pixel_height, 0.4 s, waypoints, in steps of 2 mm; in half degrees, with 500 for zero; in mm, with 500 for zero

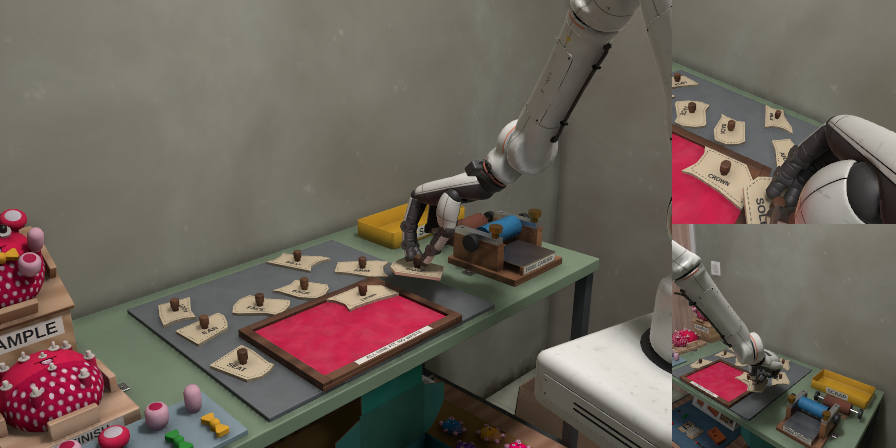R 145 522 1246, -30 95 -11, -64 -11 76, 6, tips 21 54 177, 34 82 178, 9 81 178, -14 59 81, -31 59 74. Camera 1416, -1 34 94, 100 4 0

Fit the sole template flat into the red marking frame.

R418261448500464499494t502514495i498492497m500494497r500502498l500500499
